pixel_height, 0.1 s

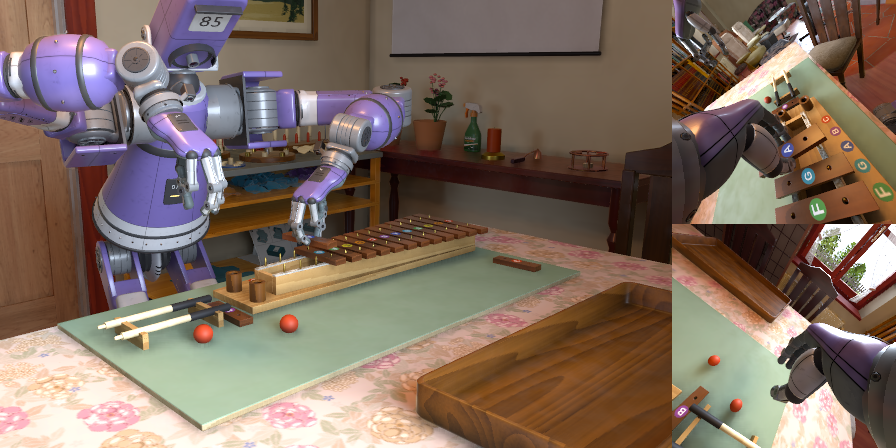R -206 205 1009, 0 100 1, 75 0 -66, 36, tips 15 21 125, 23 73 126, 6 73 125, -10 40 66. L -50 328 1293, 0 100 0, 64 0 77, 24, tips 15 -27 124, 23 -66 125, 6 -66 125, -10 -43 55. Base. Camera 448, 0 23 97, 100 0 0

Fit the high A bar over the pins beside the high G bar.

R198202243500500500501t500500500i500500500m500500500r500500500 L304239111500511500485t501490498i499506498m500506498r500500500 B500500500
